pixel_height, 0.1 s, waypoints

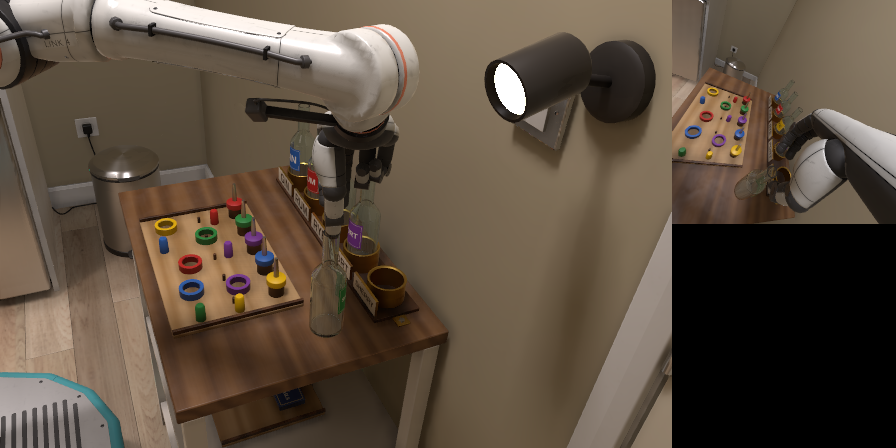R 21 460 712, 0 100 2, 2 -2 100, 51, tips 21 30 176, 34 103 178, 9 102 178, -14 57 94, -30 56 85. Base. Camera 690, 3 56 83, 100 -5 0

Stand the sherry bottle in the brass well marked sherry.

R333211226501501500499t500502500i500499500m500499500r500499499l500500500 B501500500
